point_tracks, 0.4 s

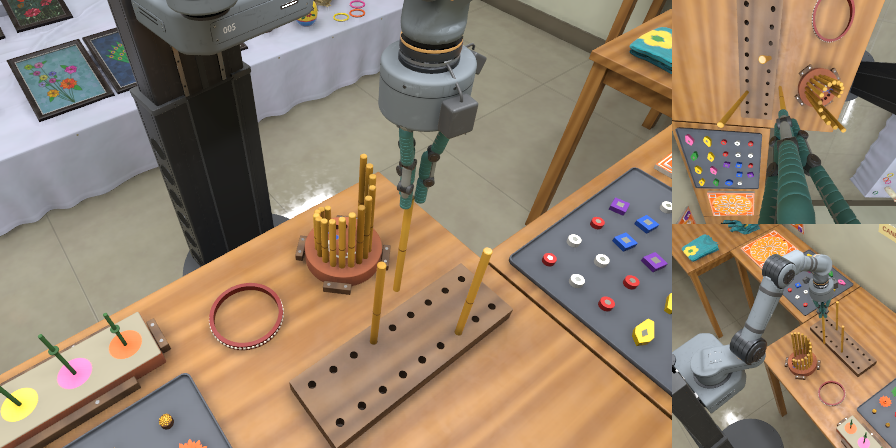R 100 -40 665, 2 67 74, -100 -3 5, 11. Base. Camera 752, -1 -66 -75
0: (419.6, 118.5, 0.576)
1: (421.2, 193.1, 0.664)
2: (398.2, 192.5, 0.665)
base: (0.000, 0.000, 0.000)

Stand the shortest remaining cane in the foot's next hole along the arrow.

0: (408.1, 71.9, 0.647)
1: (409.2, 144.2, 0.736)
2: (390.9, 143.7, 0.737)
